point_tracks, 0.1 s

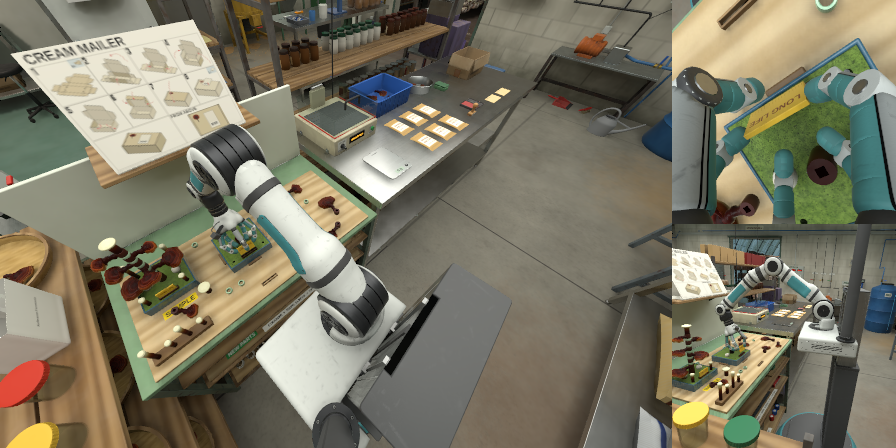R -359 75 865, 29 78 56, -61 -30 73, 60, tips 0 -38 147, 37 -11 147, 22 31 147, -22 31 147, -37 -12 147. Base. Camera 856, 0 -58 -81
0: (224.5, 217.9, 0.798)
1: (245.3, 246.3, 0.836)
2: (238.9, 238.8, 0.894)
3: (0.000, -0.038, 0.147)
4: (0.037, -0.011, 0.147)
5: (0.022, 0.031, 0.147)
6: (-0.022, 0.031, 0.147)
7: (-0.037, -0.012, 0.147)
base: (0.000, 0.000, 0.000)

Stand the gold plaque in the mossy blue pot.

0: (225.2, 219.5, 0.812)
1: (245.7, 247.4, 0.849)
2: (239.6, 240.1, 0.908)
4: (0.034, -0.011, 0.146)
7: (-0.034, -0.011, 0.146)
